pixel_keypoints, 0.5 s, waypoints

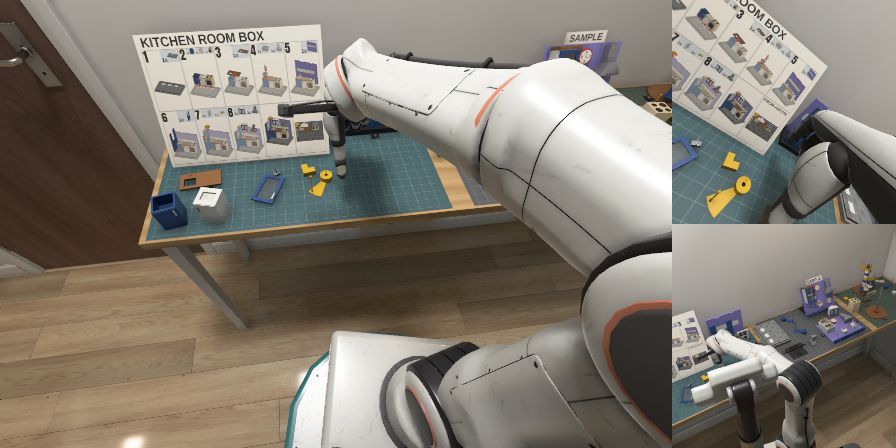R 7 -189 705, 1 48 88, -6 -88 48, 99, tips 21 -16 175, 22 149 176, 9 62 105, -14 57 94, -30 55 85. Base. Camera 581, 0 -56 -83

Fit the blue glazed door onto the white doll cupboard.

R490319492490407500494361486t500515501i500482502m500501500r500500500l500500500 B500500500
